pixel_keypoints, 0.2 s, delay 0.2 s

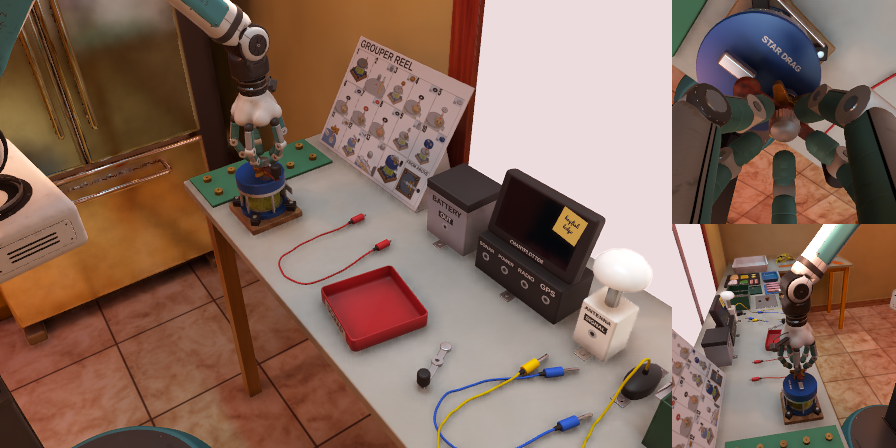R -159 -150 1270, 5 79 61, 35 55 -75, 33, tips 0 -25 147, 24 -7 146, 15 20 146, -14 20 146, -24 -7 146. Camera 810, -5 -80 -60

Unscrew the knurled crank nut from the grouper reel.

R419326504432393501420408507t500503499i498500500m499499500r501498500l502500500
